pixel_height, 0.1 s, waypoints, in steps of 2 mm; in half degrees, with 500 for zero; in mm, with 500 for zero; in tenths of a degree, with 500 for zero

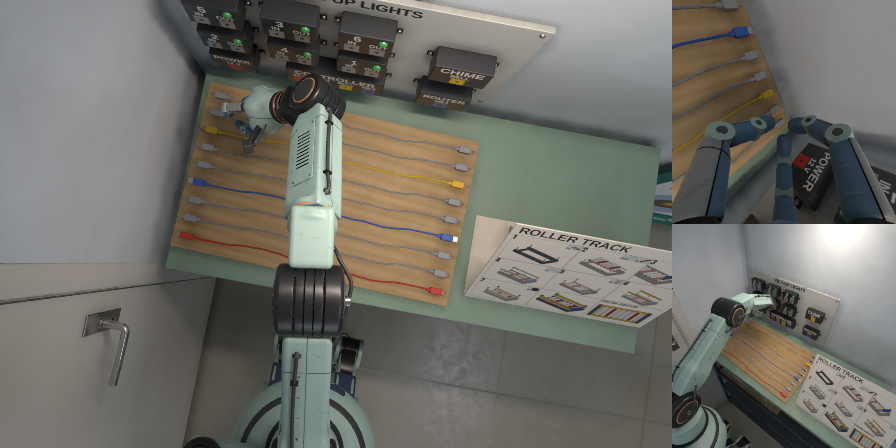R -185 1003 307, -69 72 13, -30 -44 84, 16, tips 0 -20 145, 12 7 144, -12 7 144. Base. Camera 2015, 2 100 8, 100 -2 0

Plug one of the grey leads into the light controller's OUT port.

R233108497500506505505t500499500i500500500m500500500 B500499500
